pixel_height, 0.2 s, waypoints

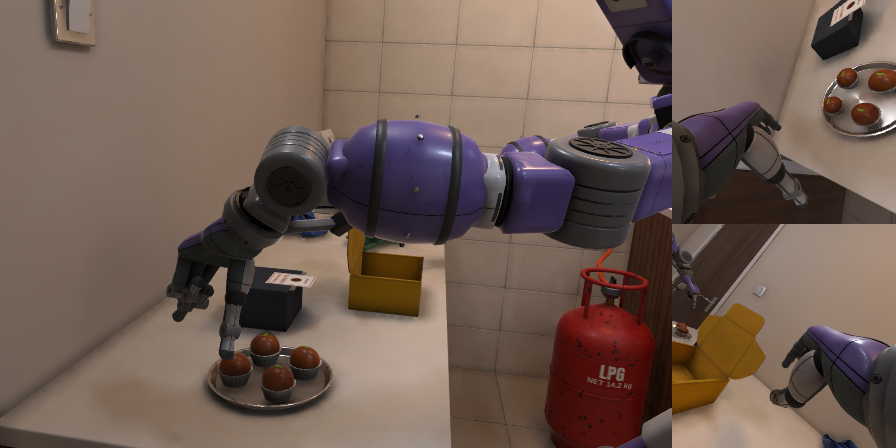R 190 222 1293, -69 67 -27, -63 -74 -24, 25, tips 15 19 124, 15 74 126, 6 43 74, -10 40 66. L -139 261 582, -24 95 -20, 64 0 -77, 71, tips 15 12 123, 15 -105 124, 6 -43 74, -10 -40 66. Base. Camera 399, 1 22 97, 100 -5 0

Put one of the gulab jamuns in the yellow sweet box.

R411195177500500500499t500500500i499500500m500500500r500500500 L222333122500500500484t500488502i500512502m500500500r500500500 B500500500
